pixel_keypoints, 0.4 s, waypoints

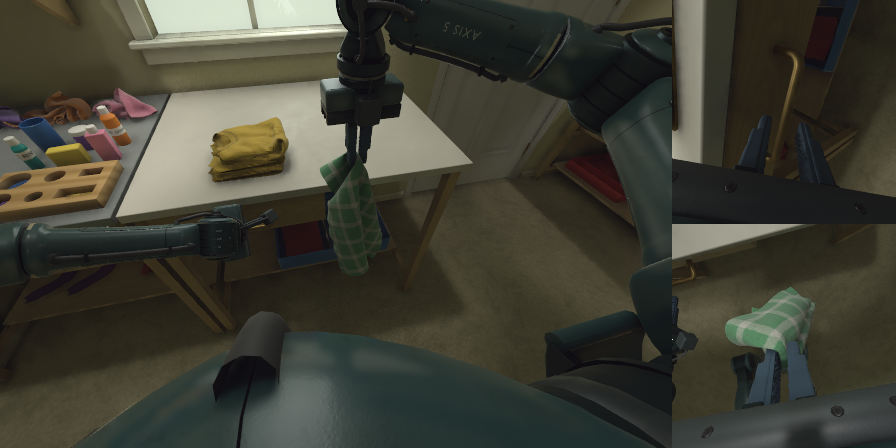R 36 -118 448, 0 66 75, 97 -18 15, 9. L -229 14 628, -16 -4 99, 16 98 7, 26. Base. Head -14 48. Camera 1225, 0 -66 -75

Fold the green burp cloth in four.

R525287500513399501527395499 L394512507408521506404493506 B500500500
